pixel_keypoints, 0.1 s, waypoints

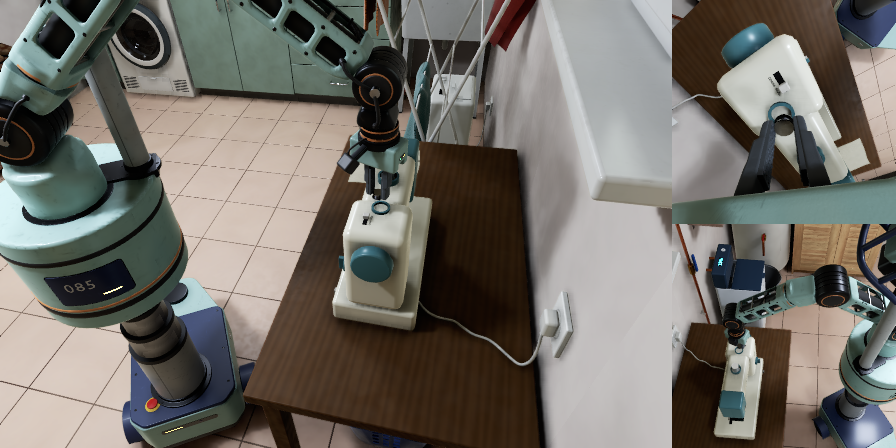R 77 -48 824, 5 73 68, -83 -35 43, 19. Camera 829, -5 -73 -68

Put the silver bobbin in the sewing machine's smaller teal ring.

R545380506549465511539459501
